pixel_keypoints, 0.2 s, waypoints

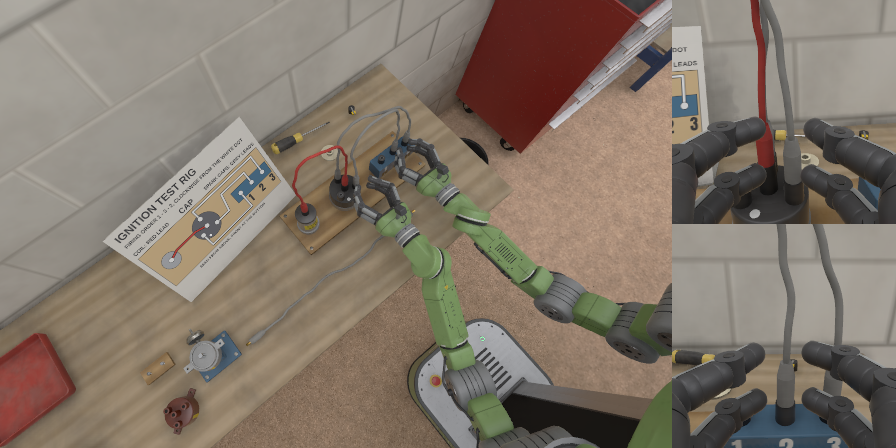R 187 -197 1071, -60 -74 29, 80 -59 15, 24, tips 18 -20 146, 18 20 146, -18 20 146, -18 -21 147. L 75 -93 1028, -61 -74 30, 80 -55 25, 25, tips 19 20 146, 18 -20 146, -18 -20 146, -18 20 147. Base. Camera 1099, -2 -32 -95

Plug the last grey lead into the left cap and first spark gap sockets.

R604439485566405494575391491t500500500i500500500m500499500r500501500 L549514478527457490516466491t500500500i500500500m500501500r500499500 B500500500
